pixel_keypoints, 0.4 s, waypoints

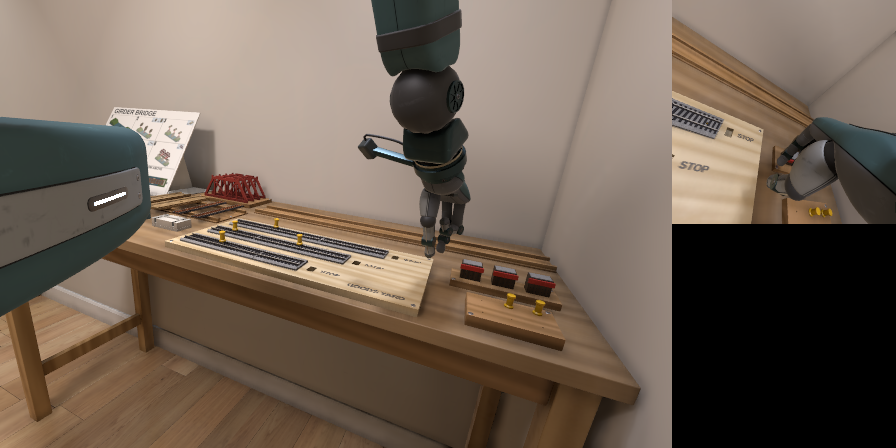R 159 36 486, -7 95 30, 74 -15 65, 8, tips 15 31 125, 15 63 126, 7 44 75. Base. Camera 226, 8 -96 -27

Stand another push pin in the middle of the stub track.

R713438306681575315695570318t500500500i500501499m500500500 B500500500
